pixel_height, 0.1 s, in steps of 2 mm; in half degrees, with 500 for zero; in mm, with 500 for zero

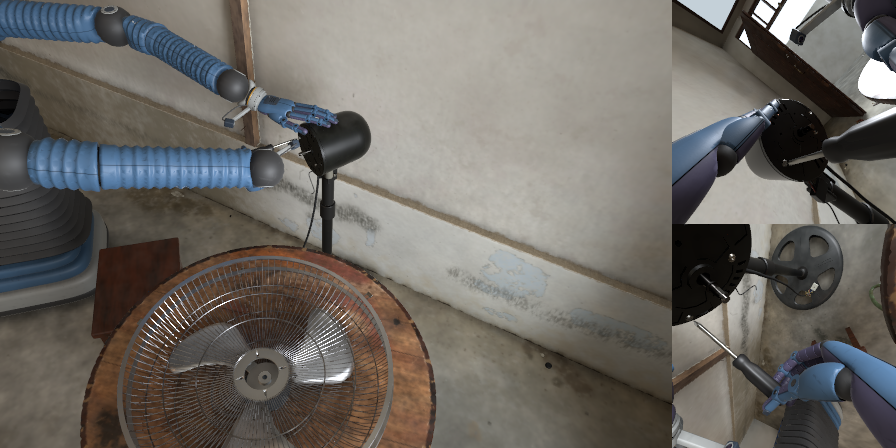R -201 797 986, -46 10 88, 10 99 -6, 21, tips 14 25 145, 23 61 142, 6 61 143, -11 47 136. L -62 807 1069, 54 83 -12, -76 55 34, 35, tips 62 -120 84, 23 -165 105, 2 -174 113, -19 -164 110. Camera 1616, 3 73 68, 100 -5 0

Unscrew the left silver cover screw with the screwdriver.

R246156408513500508485t504529497i498483493m500490495r500500500 L300146393500492513485t500499500i502522522m500523521r503525522
